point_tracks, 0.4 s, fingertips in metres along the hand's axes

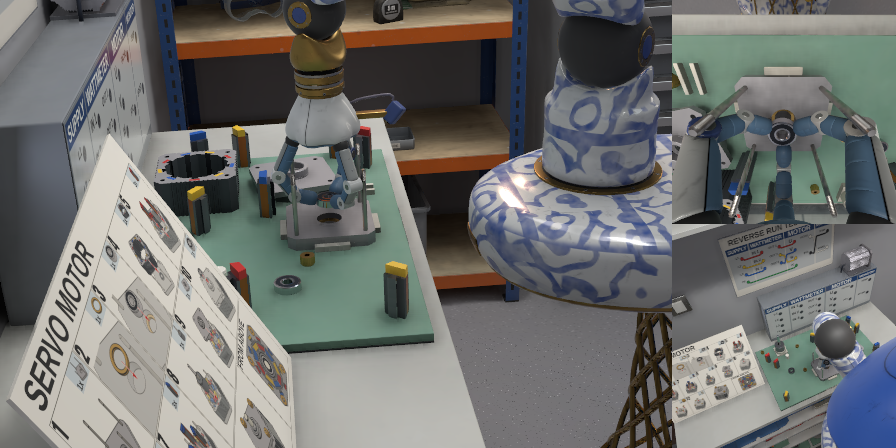R -10 -27 1294, 6 90 43, -44 41 -80, 26, tips 0 -23 132, 17 10 131, -18 10 131. Base. Camera 583, -5 -90 -43
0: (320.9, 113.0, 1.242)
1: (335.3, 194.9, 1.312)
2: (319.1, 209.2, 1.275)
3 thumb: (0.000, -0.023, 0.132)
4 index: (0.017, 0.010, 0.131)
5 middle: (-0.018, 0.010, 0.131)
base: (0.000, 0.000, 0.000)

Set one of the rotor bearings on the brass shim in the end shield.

0: (319.2, 127.5, 1.247)
1: (333.2, 209.7, 1.312)
2: (322.3, 220.1, 1.288)
3 thumb: (0.000, -0.015, 0.127)
4 index: (0.006, 0.004, 0.123)
5 middle: (-0.008, 0.003, 0.124)
